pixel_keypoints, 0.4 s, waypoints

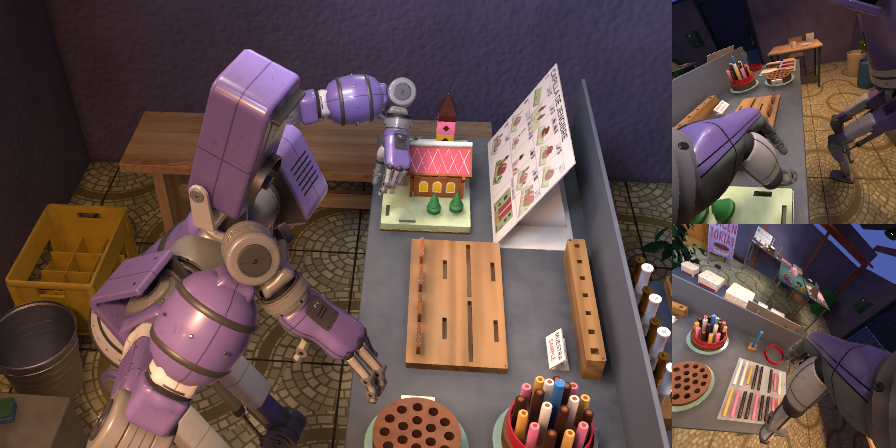R 3 196 1113, 3 75 66, 92 24 -31, 96, tips 15 -12 123, 21 106 124, 4 106 125, -13 107 122. L 102 -90 1943, -33 77 55, -27 -64 72, 14, tips 15 -26 125, 15 -68 126, 7 -43 74, -10 -40 66. Base. Camera 2171, -3 -75 -66

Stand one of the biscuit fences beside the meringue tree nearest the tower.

R499624500463695500541732500 L564398481549449489548460491t500500500i500500500m500500500r500500500 B500500500
